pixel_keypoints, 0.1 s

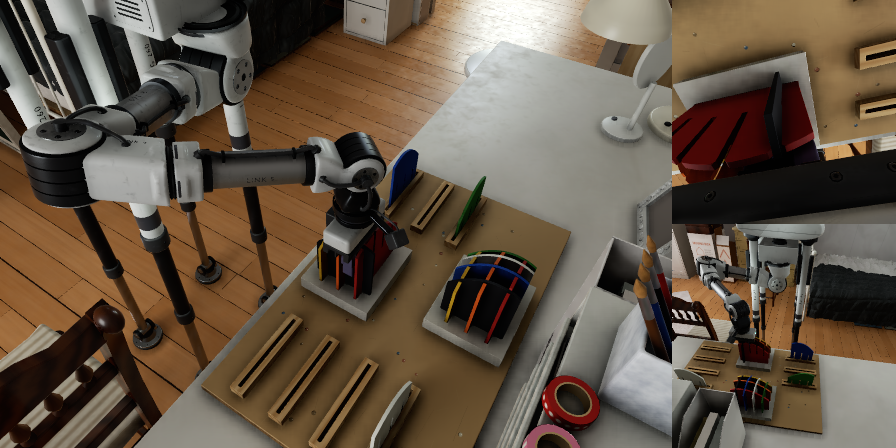R 29 67 850, 0 68 73, -55 61 -57, 15. Base. Camera 773, 1 -68 -73

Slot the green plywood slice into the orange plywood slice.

R518481494522543497510566493 B500500500
